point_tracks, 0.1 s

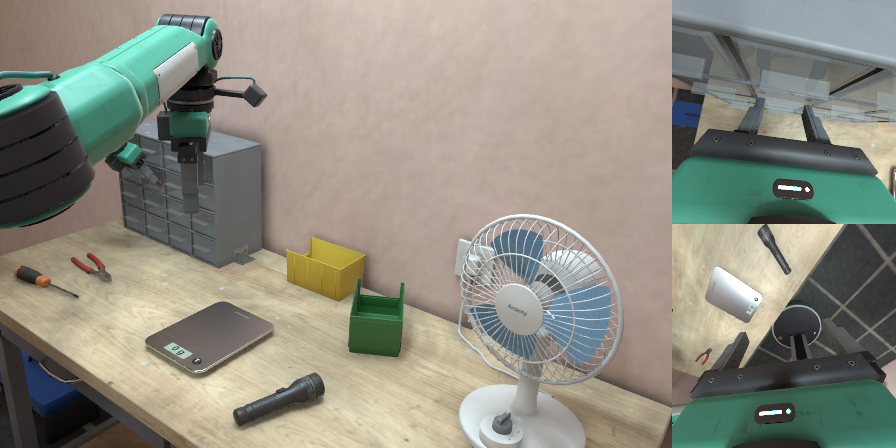R -207 -50 895, -4 92 38, 13 38 -91, 110. L -502 -124 1605, 34 56 76, 79 26 -55, 56. Camera 713, 4 -92 -38
0: (189.9, 107.4, 0.849)
1: (196.8, 175.3, 0.954)
2: (189.9, 204.7, 0.835)
10: (116.2, 146.0, 1.514)
11: (153.0, 179.2, 1.584)
12: (135.1, 172.9, 1.626)

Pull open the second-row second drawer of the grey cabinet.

0: (189.6, 107.3, 0.849)
1: (196.7, 175.1, 0.954)
2: (189.7, 204.7, 0.835)
10: (108.4, 147.5, 1.498)
11: (144.9, 180.5, 1.571)
12: (129.0, 174.8, 1.608)
